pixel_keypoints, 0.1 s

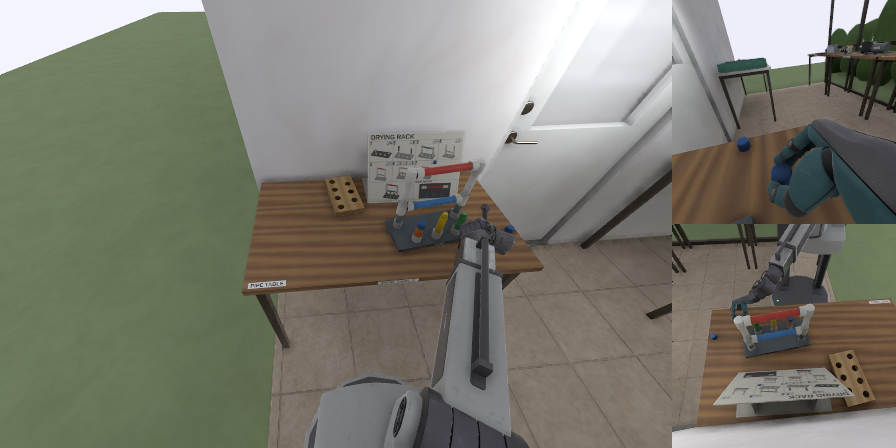R 595 50 919, 29 4 96, 90 32 -29, 23, tips 15 27 122, 24 63 123, 6 66 123, -8 29 68, -16 30 59. Base. Camera 776, 0 -67 -74

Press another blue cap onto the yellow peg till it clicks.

R660508472645507473653510478t501517495i499493498m500491497r500499497l500501498 B500500500
